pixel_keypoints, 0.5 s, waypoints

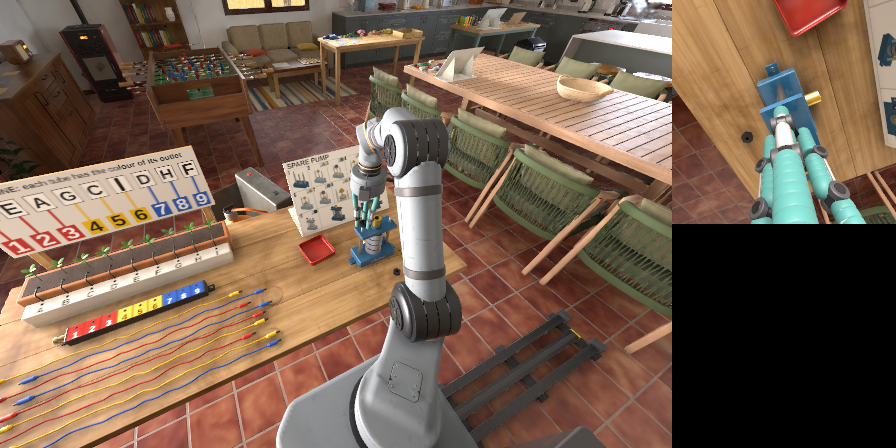R 90 -7 869, -1 71 71, -72 -49 49, 26. Camera 807, 0 -71 -70

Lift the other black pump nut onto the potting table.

R542481456541528460534518460
